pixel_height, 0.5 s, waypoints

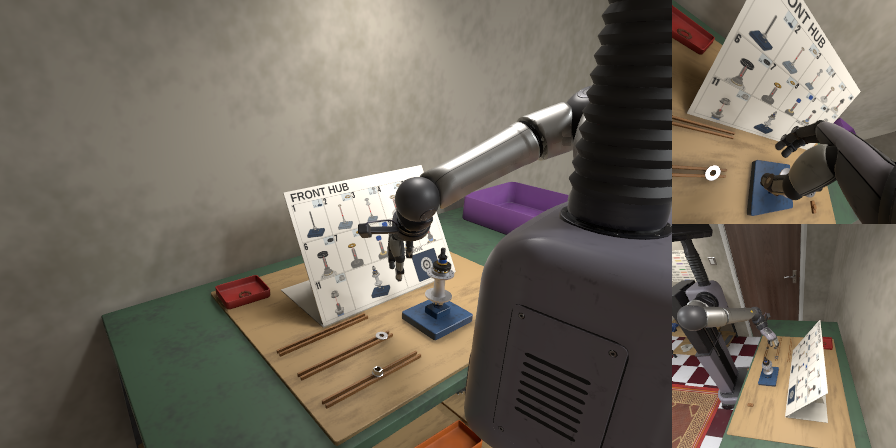R 116 386 732, 1 100 0, 0 0 100, 33, tips 13 17 104, 20 62 105, 5 62 105, -8 34 55. Base. Camera 549, 0 37 93, 100 1 0

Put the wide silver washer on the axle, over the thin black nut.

R381320055500428501499t500500500m500500500r500500499 B500500500
